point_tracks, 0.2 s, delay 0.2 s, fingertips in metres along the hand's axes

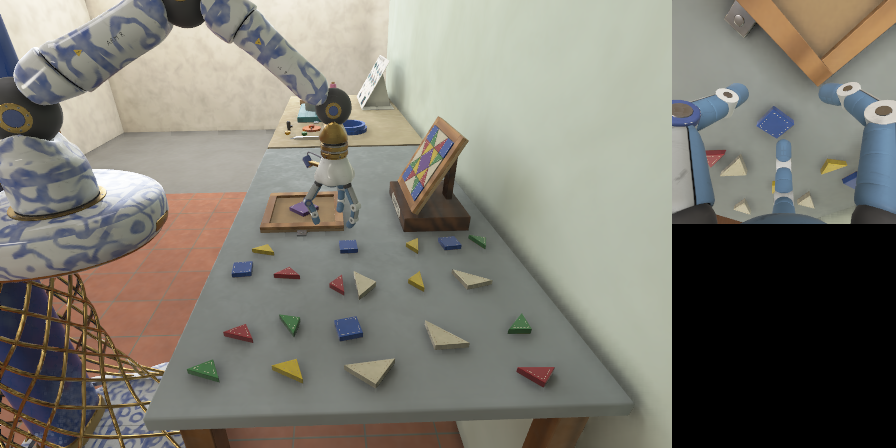R -1 -19 870, 2 87 49, 96 -15 23, 75, tips 0 -46 147, 39 22 146, -39 22 146. Base. Camera 470, -1 -87 -49
0: (333.7, 167.1, 0.812)
1: (315.2, 217.9, 0.860)
2: (353.5, 212.2, 0.881)
3 thumb: (0.000, -0.046, 0.147)
4 index: (0.039, 0.022, 0.146)
5 middle: (-0.039, 0.022, 0.146)
base: (0.000, 0.000, 0.000)

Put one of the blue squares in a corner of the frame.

0: (346.9, 176.2, 0.774)
1: (326.1, 226.9, 0.829)
2: (367.7, 224.8, 0.834)
